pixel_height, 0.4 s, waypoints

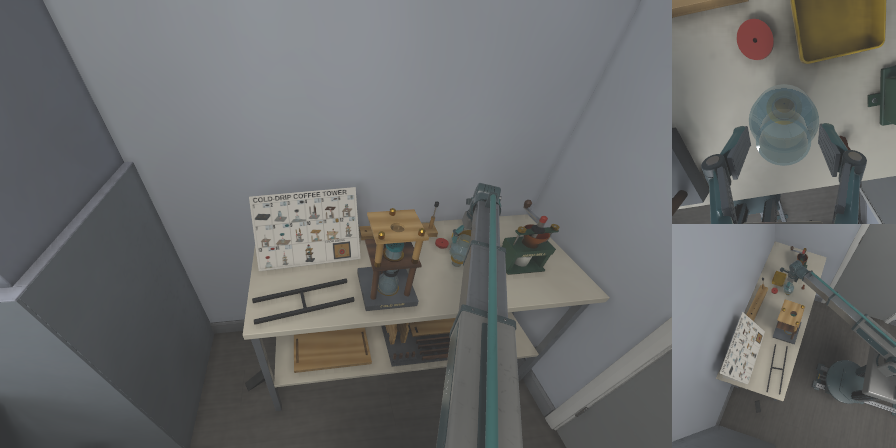R 501 788 851, 0 99 10, 100 0 -6, 72. Camera 921, 0 64 77, 100 0 0

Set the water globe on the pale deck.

R465239133500499500467
